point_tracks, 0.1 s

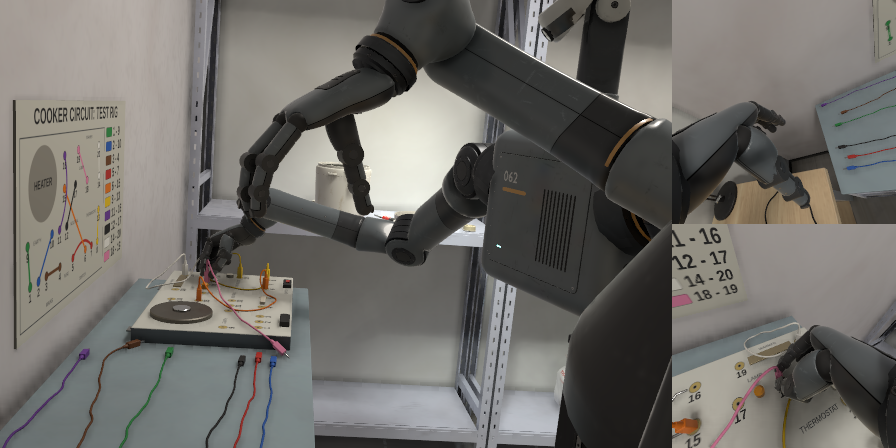R -299 112 1601, -34 87 -36, -75 -2 66, 0, tips 15 36 123, 24 55 125, 6 45 64, -14 42 57. L -27 -22 671, -8 98 17, 93 1 37, 96, tips 17 13 122, 29 -106 123, 6 -107 125, -18 -107 121. Base. Camera 468, 8 -98 -17
0: (228.0, 226.3, 1.644)
1: (210.5, 271.2, 1.595)
2: (205.2, 270.6, 1.608)
3: (0.015, 0.036, 0.123)
4: (0.024, 0.055, 0.125)
5: (0.006, 0.045, 0.064)
6: (-0.014, 0.042, 0.057)
10: (316.7, 76.1, 0.650)
11: (361.7, 201.7, 0.692)
12: (250.3, 199.2, 0.649)
13: (0.017, 0.013, 0.122)
14: (0.029, -0.106, 0.123)
15: (0.006, -0.107, 0.125)
16: (-0.018, -0.107, 0.121)
base: (0.000, 0.000, 0.000)

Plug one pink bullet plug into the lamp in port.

0: (227.4, 229.3, 1.645)
1: (210.0, 274.3, 1.596)
2: (204.6, 273.7, 1.609)
3: (0.022, 0.063, 0.111)
4: (0.022, 0.030, 0.111)
6: (-0.013, 0.042, 0.057)
10: (315.9, 76.3, 0.650)
11: (361.1, 201.7, 0.692)
12: (249.6, 199.3, 0.650)
